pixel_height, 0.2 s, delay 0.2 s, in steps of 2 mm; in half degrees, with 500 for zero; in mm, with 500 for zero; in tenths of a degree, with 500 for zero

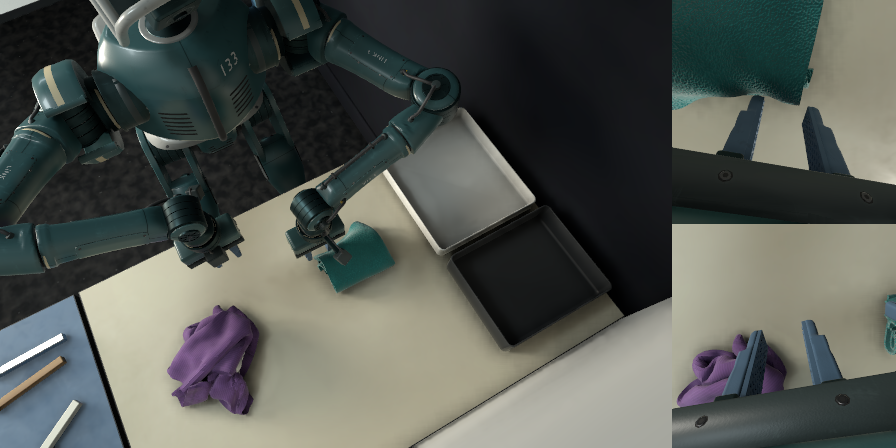R -241 917 331, 10 99 5, 88 -11 47, 33. L -63 1001 374, 0 100 0, -88 0 -47, 37. Base. Camera 1807, -2 92 40, 100 2 0

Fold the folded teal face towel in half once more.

R225256445500500500500 L318253392500500500500 B500500500
